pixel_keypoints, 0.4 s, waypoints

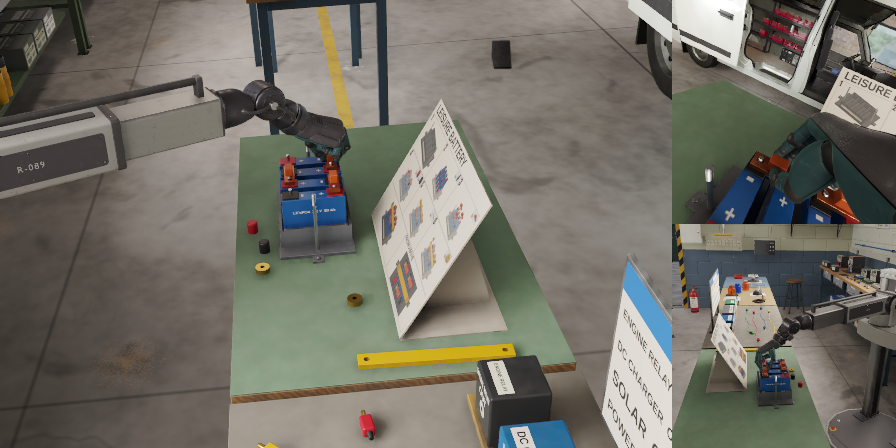R -11 -148 1750, 11 62 78, 98 -19 1, 10, tips 17 34 121, 24 59 122, 7 58 123, -8 28 64, -17 31 56. Base. Camera 949, -5 -84 -54

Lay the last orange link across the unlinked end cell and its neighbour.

R488339503486402503503397503t500499500i500501500m500501500r499500500l500500501 B500500500
